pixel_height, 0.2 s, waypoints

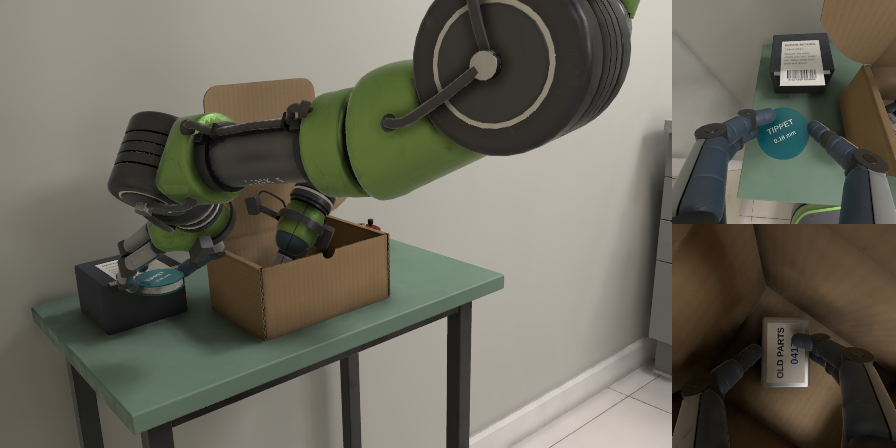R -106 363 907, -40 90 17, 22 -9 97, 42, tips 0 -33 145, 12 16 143, -12 36 147. L -222 270 757, -51 67 54, 80 13 59, 43, tips 0 34 144, 12 -17 144, -12 -34 147. Base. Camera 387, -1 28 96, 100 4 0

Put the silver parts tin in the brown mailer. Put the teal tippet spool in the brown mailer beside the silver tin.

R272291025499500500509t500494500i500510501m500504499 L159270117500500500486t500487497i500500500m500519496 B500500500
